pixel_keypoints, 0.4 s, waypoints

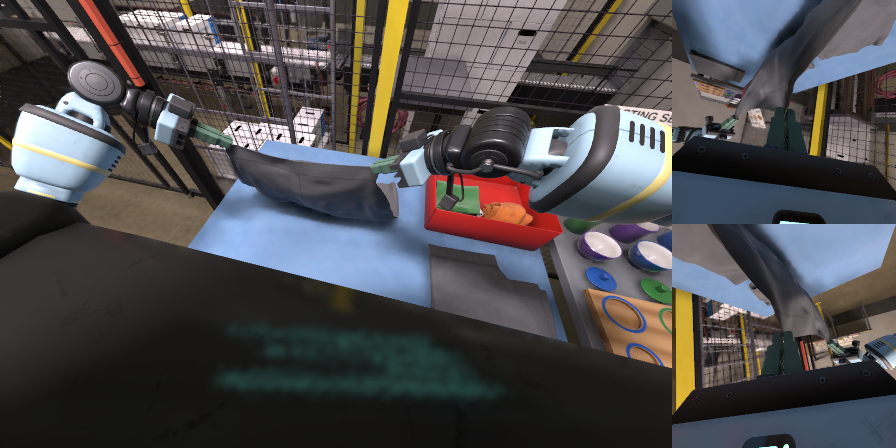R 90 -120 472, -62 -5 79, -62 64 -45, 3. L -257 -193 524, 78 22 59, -20 -80 56, 3. Base. Head 14 54. Camera 620, 0 -58 -81

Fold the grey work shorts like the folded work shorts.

R587444525538451523532463516 L327377522388409522387421514 B500500500
